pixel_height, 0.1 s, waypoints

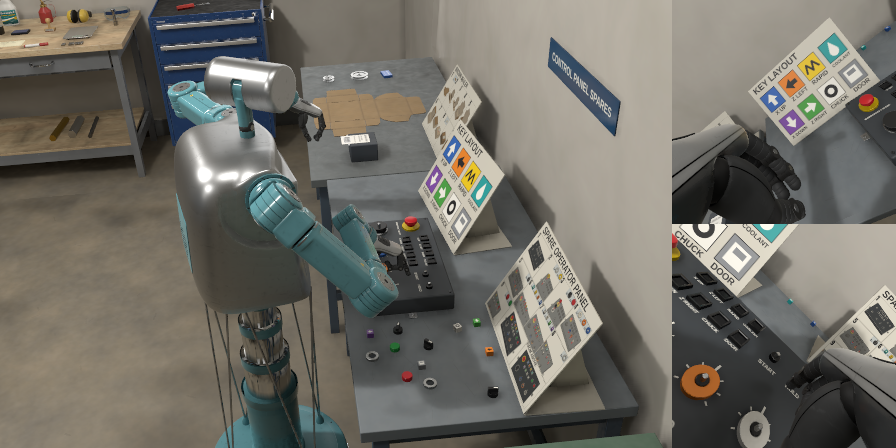R 76 1206 1666, -1 100 0, 100 1 8, 70, tips 15 -11 123, 15 104 124, 6 44 75. L -133 986 2127, 0 100 1, -95 0 -32, 8, tips 15 -35 125, 24 -58 125, 6 -59 126. Base. Camera 1304, -3 53 85, 100 6 0

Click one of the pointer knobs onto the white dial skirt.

R404281115501500499472t500519502i500479501m500500500 L312136319500500500501t500501500i500499500m500500499 B500500500
